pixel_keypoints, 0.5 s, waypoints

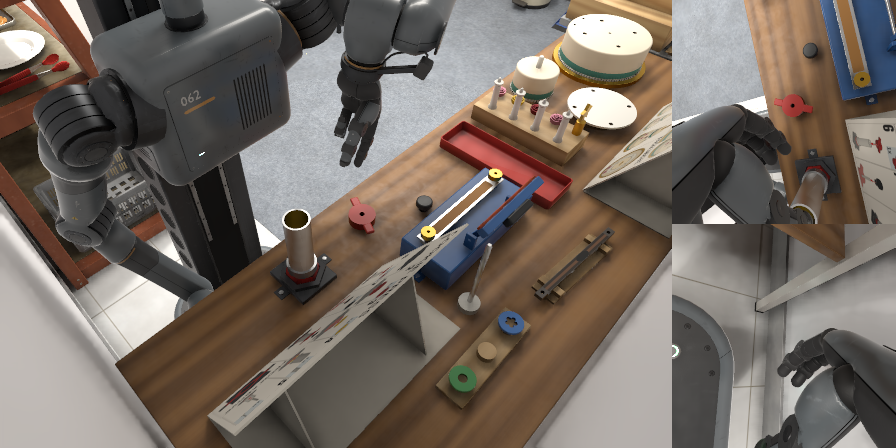R -344 363 1334, -27 29 92, 6 96 -28, 66, tips 16 5 124, 27 88 125, 6 88 125, -13 40 67. L 23 -109 807, -32 93 20, -18 15 -97, 60, tips 17 -8 124, 27 -85 125, 6 -85 125, -13 -40 66. Base. Camera 1621, -2 -64 -77

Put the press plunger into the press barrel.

R374696500372673501372726499t500500500i500500500m500500500r500500500 L571288538576390499544398493t500500500i500500500m500500500r500500500
